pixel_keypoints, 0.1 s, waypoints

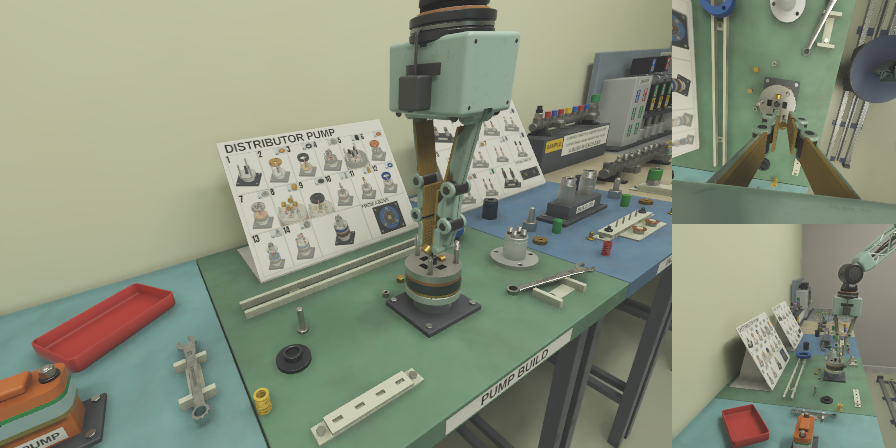R 142 12 459, 6 91 41, 51 33 -80, 14. Base. Camera 344, -9 -92 -37

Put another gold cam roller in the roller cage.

R606387509593507505609518513 B500500500
